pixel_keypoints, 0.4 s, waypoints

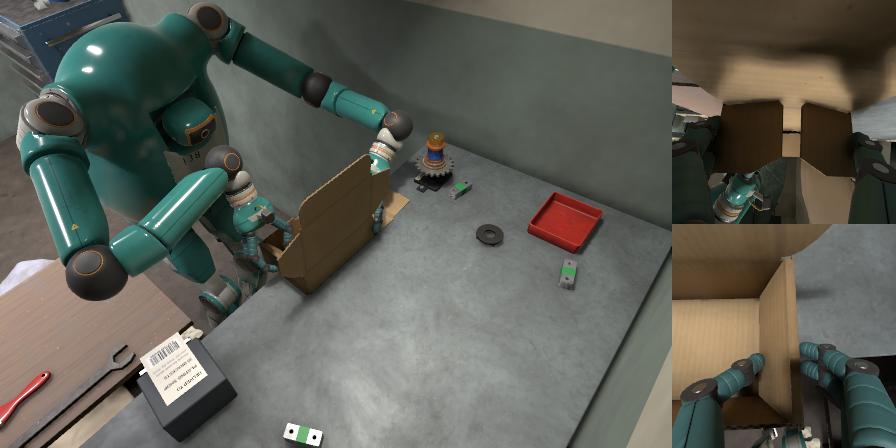R -125 77 948, 41 84 36, -69 54 -48, 37, tips 0 -30 144, 12 24 146, -12 25 146. L 30 -25 1026, -49 87 1, 75 43 -50, 126, tips 0 81 142, 12 -72 145, -12 -75 145. Base. Camera 1614, -10 -68 -72

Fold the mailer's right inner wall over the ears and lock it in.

R421479518449546507432562506t500505500i500497500m500495500 L536418502535503504490467501t500486505i500516504m500505502 B500500500
